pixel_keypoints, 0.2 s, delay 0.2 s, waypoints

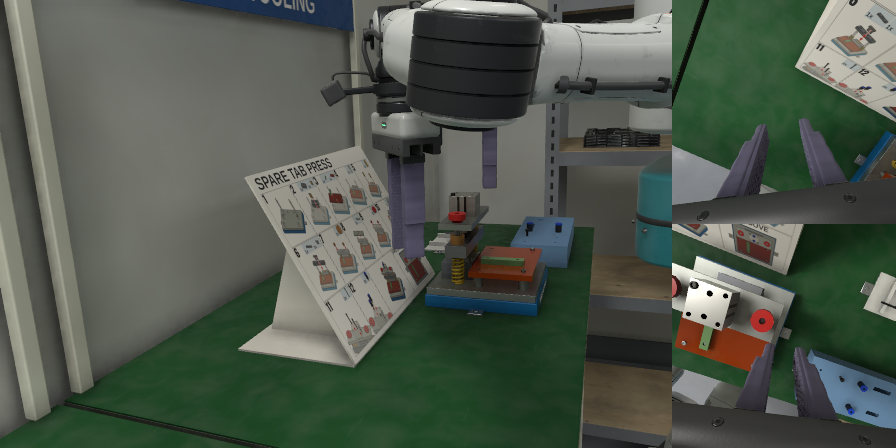R 294 -83 1128, 6 97 22, 21 -23 95, 24. L 92 25 753, 6 97 22, -20 -20 96, 39. Base. Camera 370, -6 -97 -22

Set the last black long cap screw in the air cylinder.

R667365547674457547661452544 L567388501563520501578536501 B500500500
